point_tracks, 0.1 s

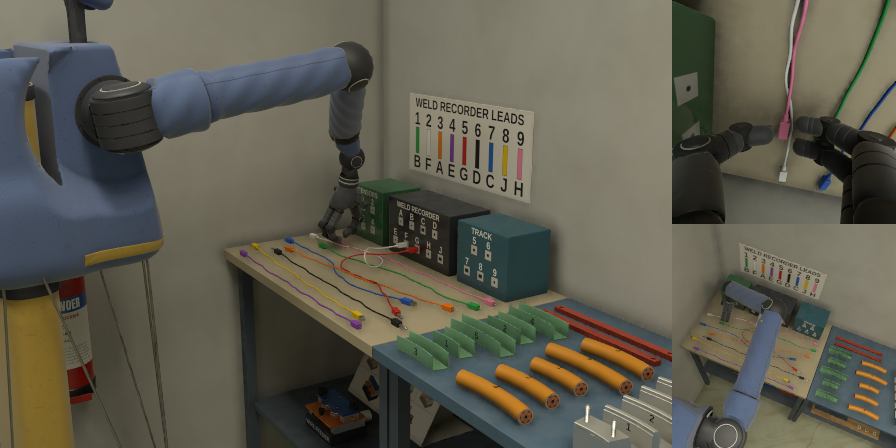R 13 42 2580, -13 90 41, -71 20 -67, 23, tips 0 -23 159, 15 22 161, -15 22 160. Base. Camera 739, -2 -97 -26
0: (344.5, 201.1, 2.531)
1: (344.3, 235.2, 2.594)
2: (334.3, 238.2, 2.565)
3: (0.000, -0.023, 0.159)
4: (0.015, 0.022, 0.161)
5: (-0.015, 0.022, 0.160)
base: (0.000, 0.000, 0.000)

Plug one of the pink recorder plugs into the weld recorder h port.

0: (345.0, 205.4, 2.534)
1: (344.9, 239.4, 2.598)
2: (334.8, 242.4, 2.569)
4: (0.015, 0.022, 0.160)
